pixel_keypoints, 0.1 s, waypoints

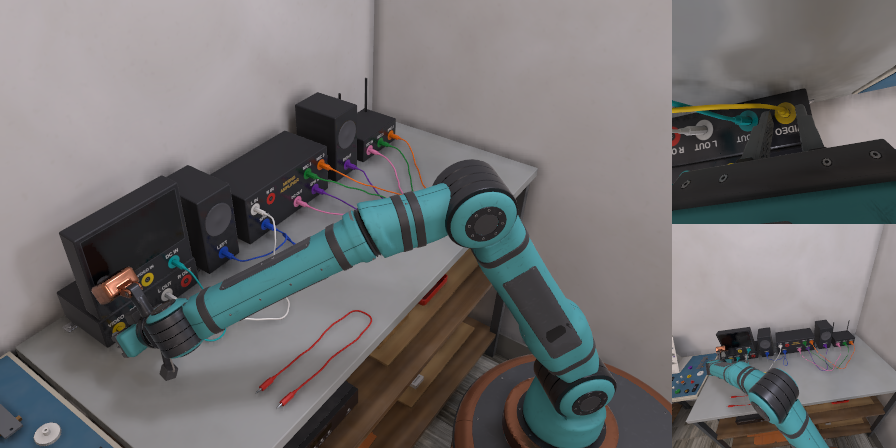R -419 215 1248, -64 15 75, -62 48 -62, 30. Camera 955, -2 -80 -60

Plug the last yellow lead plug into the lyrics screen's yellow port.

R316656500301647500281669500
